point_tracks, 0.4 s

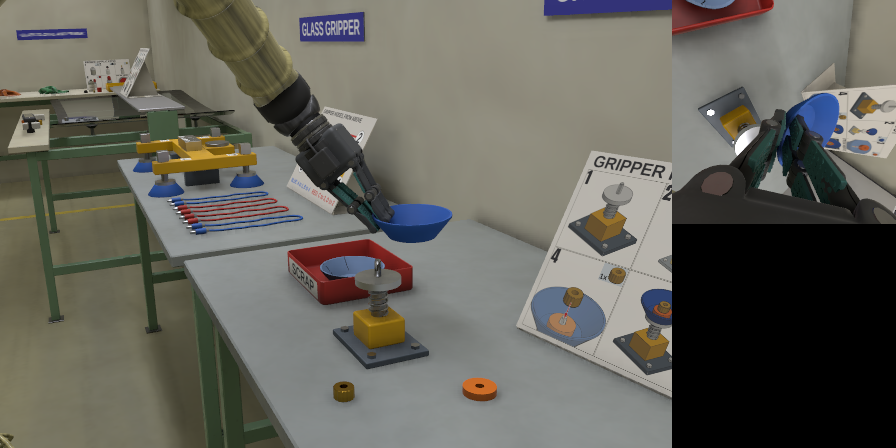R 64 -13 1052, 63 78 6, 73 -56 -38, 9. Camera 458, -3 -96 -27
0: (327.2, 152.9, 1.045)
1: (369.6, 219.7, 1.058)
2: (383.7, 209.0, 1.047)

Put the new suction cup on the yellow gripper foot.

0: (291.6, 166.2, 1.005)
1: (337.3, 234.7, 1.014)
2: (347.5, 227.0, 1.006)
